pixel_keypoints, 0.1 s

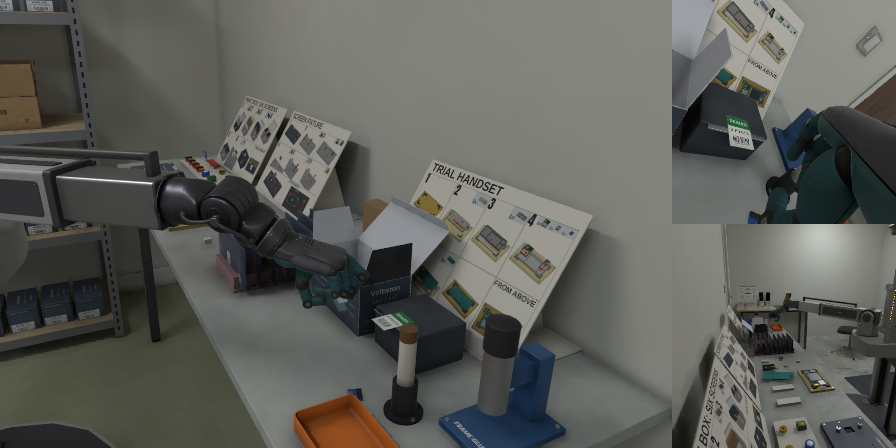R 3 128 851, 26 92 29, 96 -21 -20, 15, tips 17 24 104, 17 71 105, 7 37 86, -9 31 78, -18 32 70. Base. Camera 1345, 2 -94 -35

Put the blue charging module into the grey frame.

R505543456501653459527652463i499500500m500500500r500500499l500500501
